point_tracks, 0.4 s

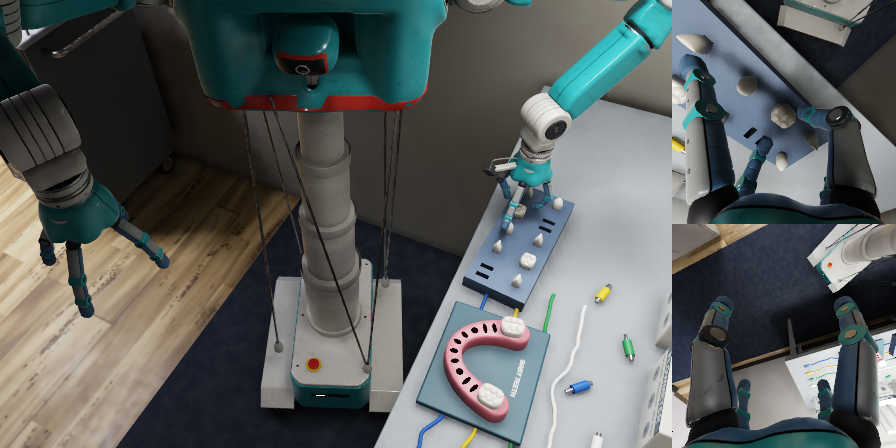R -289 44 740, 3 65 76, 100 2 -6, 126, tips 0 -73 123, 72 0 123, 0 72 123, -72 0 123. L 384 -50 1222, 4 65 76, -84 -39 38, 43, tips 0 28 123, 92 0 112, 0 -28 123, -91 0 113. Base. Camera 988, -3 -65 -76
0: (67.8, 192.8, 0.648)
1: (47.8, 256.9, 0.744)
2: (161.3, 259.6, 0.735)
3: (0.000, -0.073, 0.123)
4: (0.072, 0.000, 0.123)
5: (0.000, 0.072, 0.123)
6: (-0.072, 0.000, 0.123)
10: (533.0, 155.8, 1.131)
11: (506.3, 192.9, 1.234)
12: (535.3, 204.4, 1.210)
13: (0.000, 0.028, 0.123)
14: (0.092, 0.000, 0.112)
15: (0.000, -0.028, 0.123)
16: (-0.091, 0.000, 0.113)
base: (0.000, 0.000, 0.000)

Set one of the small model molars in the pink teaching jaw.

0: (67.8, 192.8, 0.648)
1: (47.7, 257.0, 0.744)
2: (161.3, 259.7, 0.735)
10: (531.8, 163.4, 1.145)
11: (506.8, 200.2, 1.246)
12: (531.7, 210.1, 1.226)
13: (0.000, 0.022, 0.123)
14: (0.096, 0.000, 0.108)
15: (0.000, -0.022, 0.123)
16: (-0.096, 0.000, 0.109)
